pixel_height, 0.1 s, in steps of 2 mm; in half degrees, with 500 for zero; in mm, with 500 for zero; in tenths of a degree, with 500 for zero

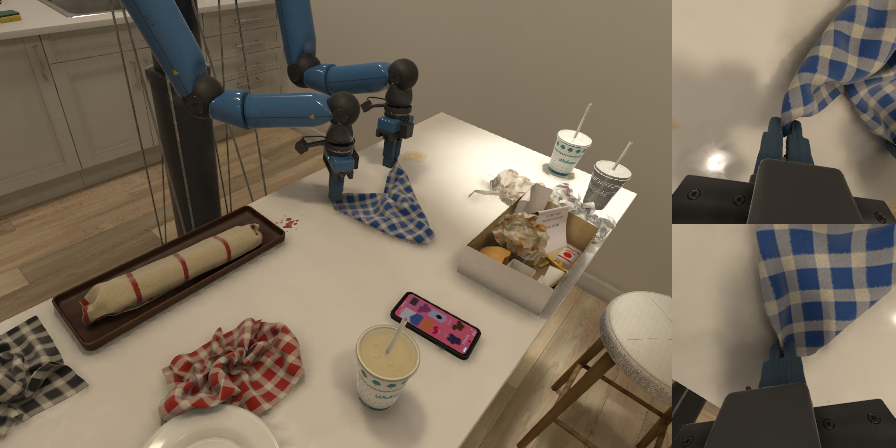R 54 618 885, 2 100 -1, 27 -2 -96, 3. L 197 582 1004, 2 99 -15, -68 -10 -72, 9. Base. Camera 1560, 6 63 78, 100 -9 0

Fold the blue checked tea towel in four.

R332189482495486497501 L390158492500500496499 B500500500
